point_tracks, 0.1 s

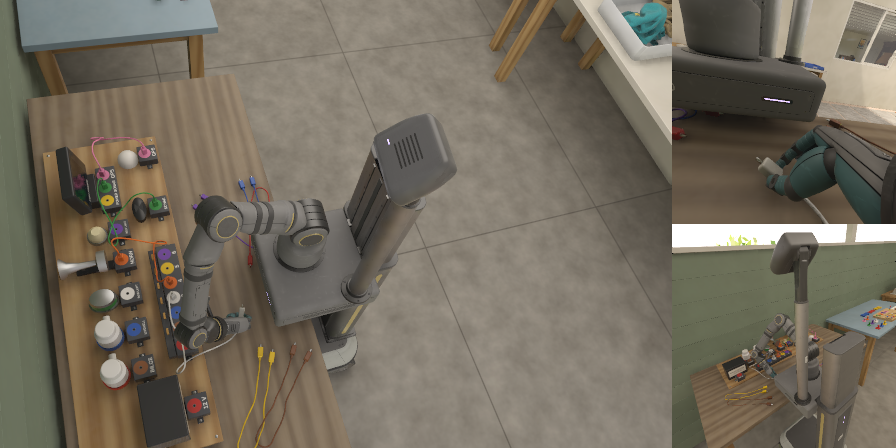R -267 259 1573, -8 -10 99, 98 19 10, 3, tips 14 28 104, 14 50 105, 5 38 53. Base. Camera 1556, 17 -46 -87
0: (236.1, 326.9, 1.454)
1: (235.8, 314.3, 1.572)
2: (244.0, 315.6, 1.574)
3: (0.014, 0.028, 0.104)
4: (0.014, 0.050, 0.105)
5: (0.005, 0.038, 0.053)
base: (0.000, 0.000, 0.000)

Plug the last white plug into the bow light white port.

0: (237.1, 325.1, 1.467)
1: (237.4, 312.4, 1.584)
2: (244.5, 313.5, 1.587)
3: (0.016, 0.044, 0.099)
4: (0.016, 0.034, 0.099)
5: (0.005, 0.038, 0.052)
